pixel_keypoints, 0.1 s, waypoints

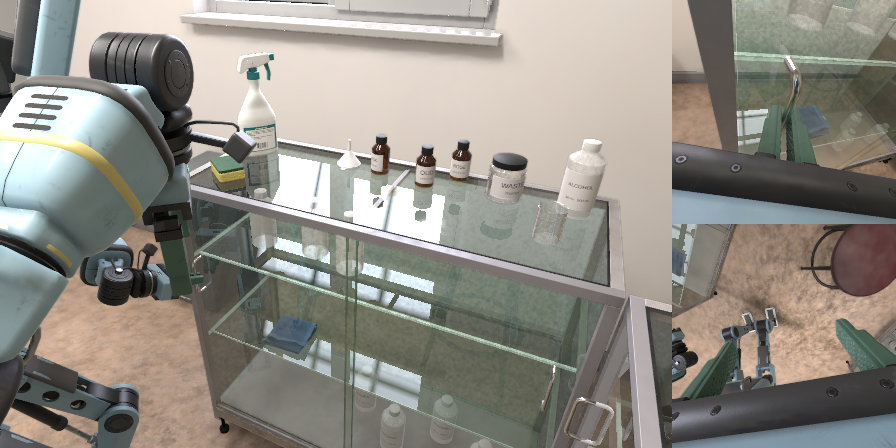R -183 35 548, 0 86 51, 28 49 -83, 110. L -369 143 1236, 70 -1 71, 66 37 -65, 8. Camera 1453, 0 -86 -50

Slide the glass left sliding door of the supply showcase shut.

R325400501343502500344591499 L316584501362579503358575499
